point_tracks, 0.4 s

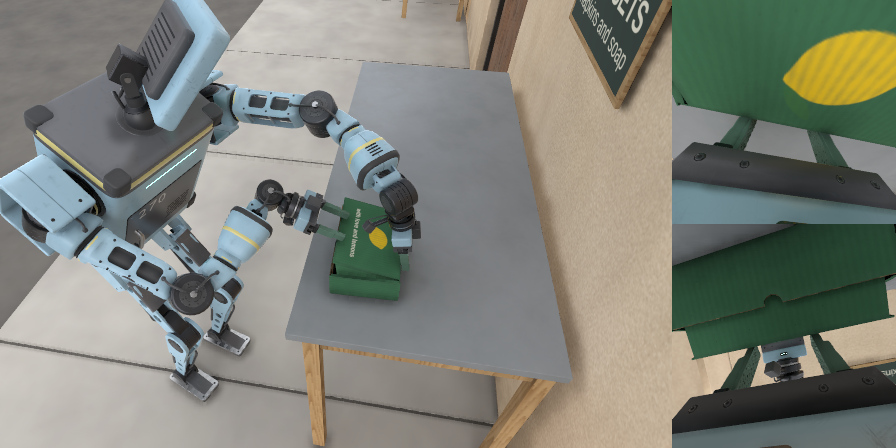R 17 3 1184, 91 37 17, 16 -71 69, 70. L 189 84 1200, 19 71 68, 14 -71 69, 70. Base. Camera 973, 0 -70 -71
0: (299.5, 207.4, 1.163)
1: (338.7, 236.6, 1.152)
2: (343.8, 212.4, 1.215)
10: (400.9, 222.5, 1.118)
11: (405.4, 241.7, 1.231)
12: (404.5, 266.9, 1.168)
base: (0.000, 0.000, 0.000)

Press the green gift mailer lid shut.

0: (299.5, 211.6, 1.174)
1: (338.4, 240.7, 1.164)
2: (343.4, 216.5, 1.226)
10: (400.8, 223.0, 1.120)
11: (405.2, 242.2, 1.233)
12: (404.4, 267.3, 1.170)
base: (0.000, 0.000, -0.001)
